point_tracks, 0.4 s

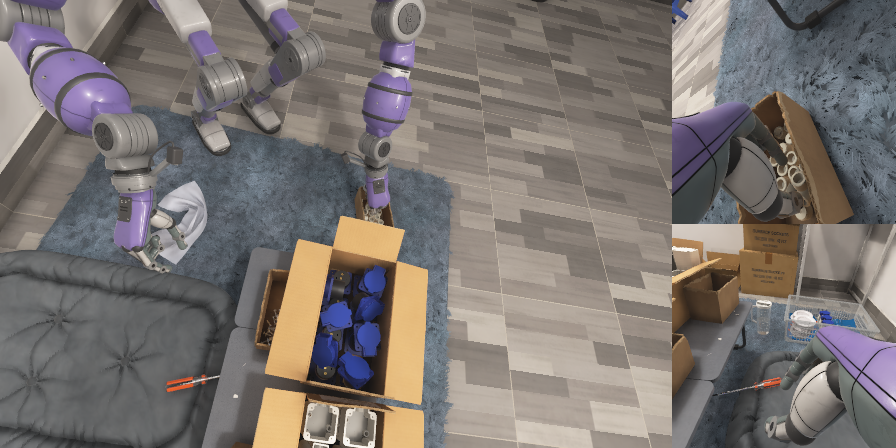R -303 59 625, 28 59 76, -34 80 -49, 20, tips 15 22 124, 15 71 126, 7 43 74, -10 41 66. L 108 -65 1060, -3 21 98, -23 -95 20, 20, tips 15 -23 124, 15 -72 126, 6 -43 73, -10 -40 65. Camera 970, 15 -44 -89
0: (123.7, 215.5, 0.534)
1: (178.5, 245.6, 0.635)
2: (166.1, 263.7, 0.615)
3: (0.015, 0.022, 0.124)
4: (0.015, 0.071, 0.126)
5: (0.007, 0.043, 0.074)
6: (-0.010, 0.041, 0.066)
10: (374.7, 190.9, 0.942)
11: (367.7, 196.5, 1.064)
12: (370.9, 208.3, 1.056)
13: (0.015, -0.023, 0.124)
14: (0.015, -0.072, 0.126)
15: (0.006, -0.043, 0.073)
16: (-0.010, -0.040, 0.065)

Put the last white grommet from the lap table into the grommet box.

0: (123.9, 215.5, 0.534)
1: (178.6, 245.6, 0.635)
2: (166.2, 263.7, 0.615)
3: (0.015, 0.023, 0.124)
4: (0.015, 0.071, 0.125)
6: (-0.010, 0.041, 0.065)
10: (380.8, 175.8, 0.880)
11: (371.8, 180.5, 1.003)
12: (376.8, 199.2, 0.991)
13: (0.015, -0.009, 0.124)
14: (0.015, -0.084, 0.126)
15: (0.006, -0.043, 0.074)
